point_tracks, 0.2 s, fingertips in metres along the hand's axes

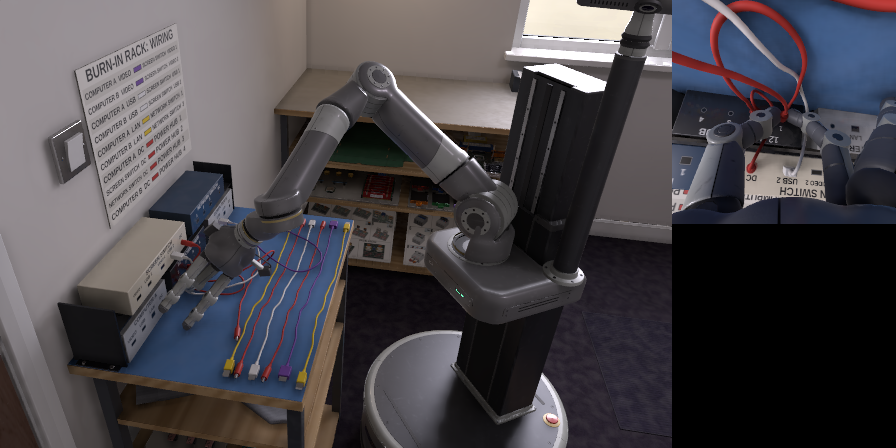R -311 116 1170, -73 51 46, -11 58 -81, 4, tips 0 -15 175, 30 122 159, 0 12 177, -30 126 155. Base. Camera 756, 3 -85 -52
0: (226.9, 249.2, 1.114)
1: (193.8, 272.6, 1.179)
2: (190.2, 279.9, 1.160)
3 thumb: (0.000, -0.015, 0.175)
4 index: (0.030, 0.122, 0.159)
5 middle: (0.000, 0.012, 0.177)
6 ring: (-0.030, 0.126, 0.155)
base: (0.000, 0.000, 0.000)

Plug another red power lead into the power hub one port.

0: (222.8, 249.2, 1.116)
1: (189.6, 273.2, 1.179)
2: (186.6, 279.2, 1.163)
3 thumb: (0.000, 0.020, 0.154)
5 middle: (0.000, -0.037, 0.142)
6 ring: (-0.030, 0.126, 0.156)
